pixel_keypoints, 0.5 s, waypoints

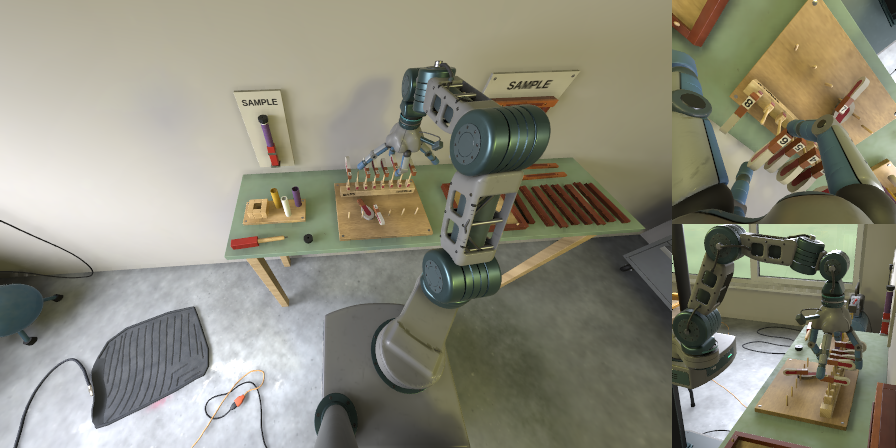R 206 -190 755, 2 55 83, -100 7 -2, 160, tips 0 -126 136, 19 0 158, 0 124 138, -80 0 160. Base. Camera 646, 0 -57 -82

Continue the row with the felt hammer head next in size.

R568370505t500500500i487500494m500502498r513500502 B500500500
